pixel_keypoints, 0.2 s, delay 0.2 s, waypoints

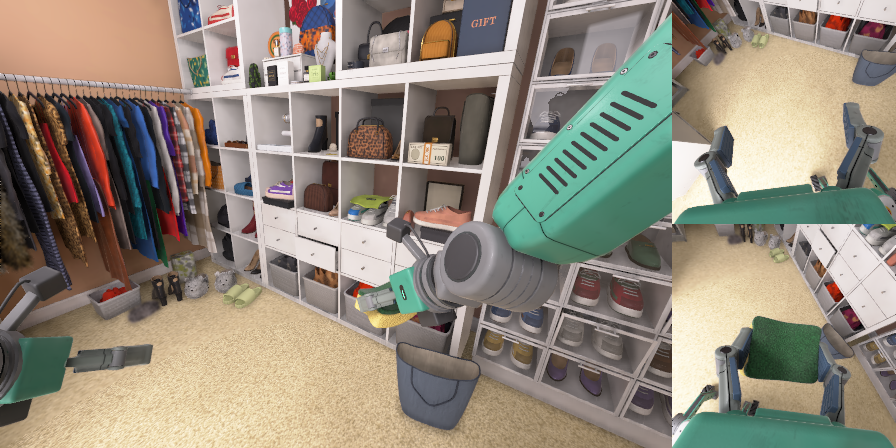R 82 119 457, -31 36 88, 91 -14 38, 71. L -316 174 367, -5 34 94, 100 -2 7, 116. Base. Head -14 20. Camera 420, 0 -94 -35

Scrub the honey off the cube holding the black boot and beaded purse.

R594588499527617503571599498 L160716500313692499205701501 B624542506
